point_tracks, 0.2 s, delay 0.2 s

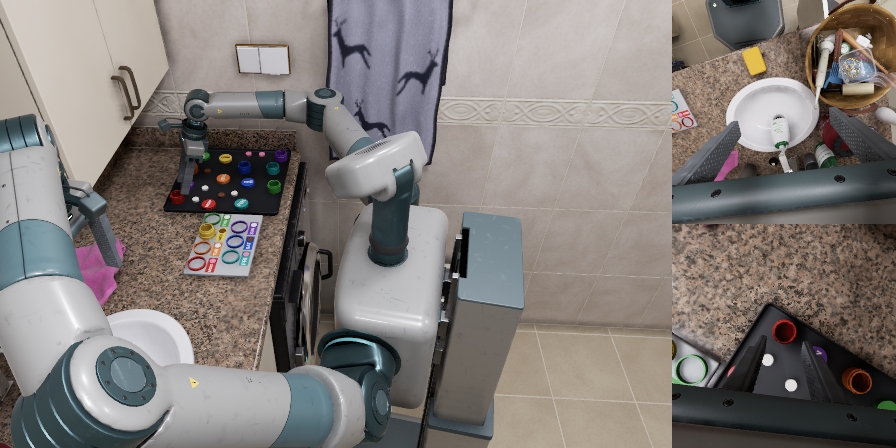R -449 -117 1595, -31 78 55, -35 -63 70, 50. L -371 103 812, 1 74 67, -22 66 -72, 128. Base. Camera 1918, -1 -74 -67
0: (189.1, 148.4, 1.530)
1: (184.2, 190.2, 1.571)
2: (180.7, 176.5, 1.620)
10: (59.1, 233.1, 0.732)
11: (58.6, 331.1, 0.759)
12: (112.8, 256.8, 0.866)
base: (0.000, 0.000, 0.000)

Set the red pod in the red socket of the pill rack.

0: (182.3, 157.9, 1.540)
1: (177.7, 199.1, 1.581)
2: (174.4, 185.2, 1.630)
10: (59.1, 233.1, 0.732)
11: (58.5, 331.1, 0.759)
12: (112.8, 256.8, 0.866)
